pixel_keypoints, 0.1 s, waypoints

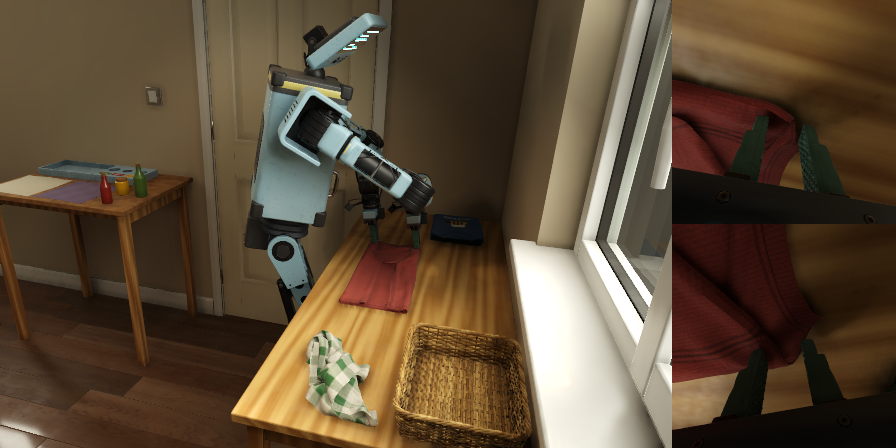R 297 72 1782, 12 95 27, 25 -30 92, 33. L 147 54 1826, 13 95 27, 26 -30 92, 30. Base. Camera 1508, 3 -93 -37

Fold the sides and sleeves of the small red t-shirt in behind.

R577483500579533501580526501 L534476501539519501536525501 B500500500
